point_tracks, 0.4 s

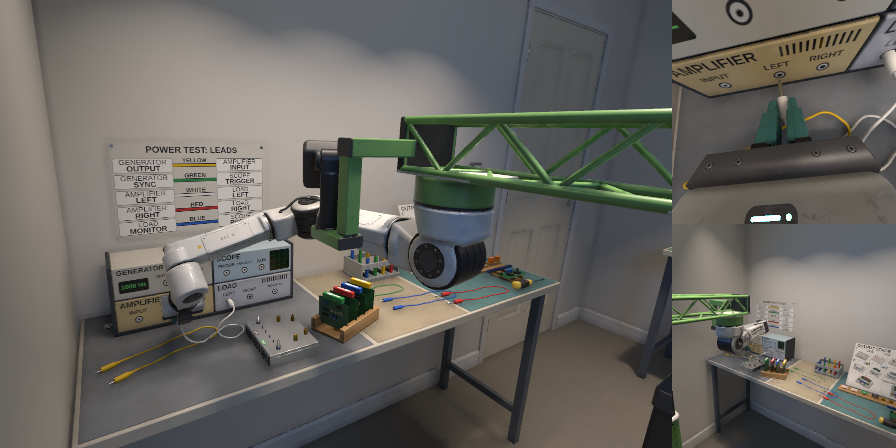R -423 250 993, -41 51 75, 85 -9 53, 13. Base. Camera 548, 4 -97 -24
0: (182.2, 299.8, 0.903)
1: (171.1, 317.2, 0.984)
2: (184.4, 314.4, 1.002)
base: (0.000, 0.000, 0.000)

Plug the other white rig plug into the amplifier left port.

0: (181.5, 296.3, 0.921)
1: (173.3, 313.1, 1.006)
2: (181.1, 311.5, 1.017)
